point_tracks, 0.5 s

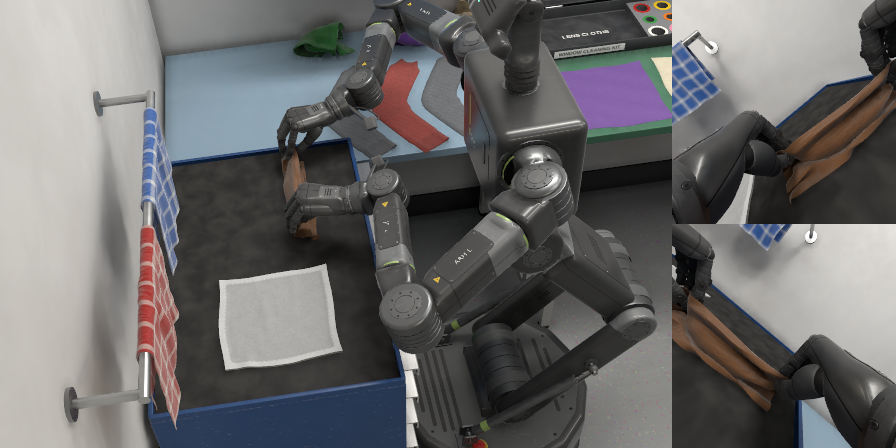R -106 -154 1950, -47 75 46, -79 -13 -59, 0, tips 13 36 126, 17 48 124, 3 47 125, -12 47 122, -27 49 109. L -84 -12 1813, -51 54 67, 85 43 30, 0, tips 16 -39 125, 26 -50 126, 4 -47 126, -13 -47 122, -27 -49 110. Base. Camera 2286, -6 -69 -72
0: (312.3, 110.2, 1.895)
1: (291.3, 154.6, 1.956)
2: (283.9, 153.0, 1.944)
3: (0.013, 0.036, 0.126)
4: (0.017, 0.048, 0.124)
5: (0.003, 0.047, 0.125)
6: (-0.012, 0.047, 0.122)
7: (-0.027, 0.049, 0.109)
10: (323.2, 184.2, 1.733)
11: (298.4, 219.5, 1.816)
12: (290.1, 215.3, 1.810)
13: (0.016, -0.039, 0.125)
14: (0.026, -0.050, 0.126)
15: (0.004, -0.047, 0.126)
16: (-0.013, -0.047, 0.122)
17: (-0.027, -0.049, 0.110)
base: (0.000, 0.000, 0.000)

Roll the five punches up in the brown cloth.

0: (317.7, 111.2, 1.896)
1: (298.4, 155.7, 1.960)
2: (290.9, 154.4, 1.949)
3: (0.018, 0.066, 0.113)
4: (0.020, 0.035, 0.119)
5: (0.004, 0.041, 0.122)
10: (329.6, 183.9, 1.735)
11: (306.9, 220.0, 1.820)
12: (298.3, 215.9, 1.814)
13: (0.018, -0.064, 0.114)
14: (0.020, -0.036, 0.120)
15: (0.005, -0.041, 0.122)
